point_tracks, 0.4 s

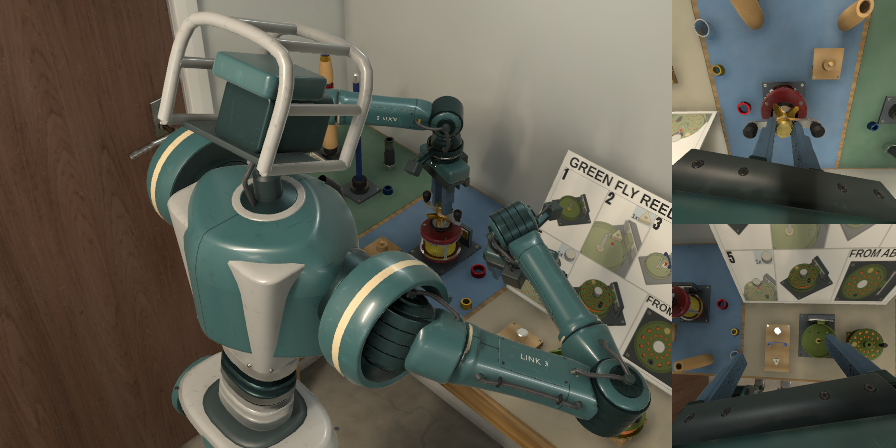R 330 102 1601, 29 48 83, 82 32 -47, 110. L 212 -40 1874, 3 76 64, -47 -56 69, 22. Base. Camera 1336, -4 -76 -65
0: (519.5, 251.0, 1.501)
1: (494.0, 269.8, 1.631)
2: (563.9, 296.3, 1.570)
10: (443.6, 154.3, 1.797)
11: (435.3, 197.3, 1.889)
12: (446.8, 208.9, 1.860)
base: (0.000, 0.000, 0.000)

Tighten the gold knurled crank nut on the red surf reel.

0: (519.6, 251.0, 1.501)
1: (494.1, 269.9, 1.631)
2: (563.9, 296.4, 1.570)
10: (443.4, 154.3, 1.797)
11: (433.2, 195.1, 1.894)
12: (448.8, 210.9, 1.855)
